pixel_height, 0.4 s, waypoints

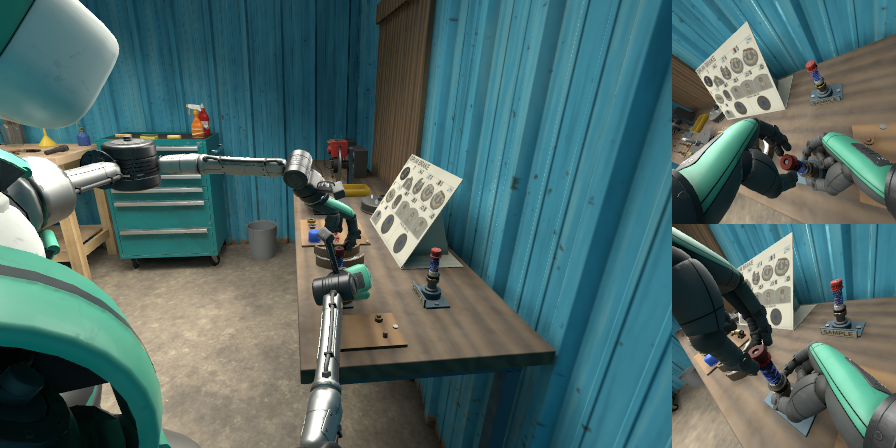R 16 417 752, -39 53 76, 89 0 46, 14, tips 15 27 124, 15 67 125, 6 45 63, -10 43 56, -22 42 50. L 15 339 756, 0 100 -1, -75 -1 -66, 30, tips 15 -25 124, 24 -69 125, 7 -69 125, -10 -40 63, -22 -40 57. Camera 475, 1 35 94, 100 -2 0

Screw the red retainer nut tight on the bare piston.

R338277058501501500486t502521494i503480494m500500500r500499500l501500500 L339247135501417501501t500500500i499500500m500500500r500500503l500500501
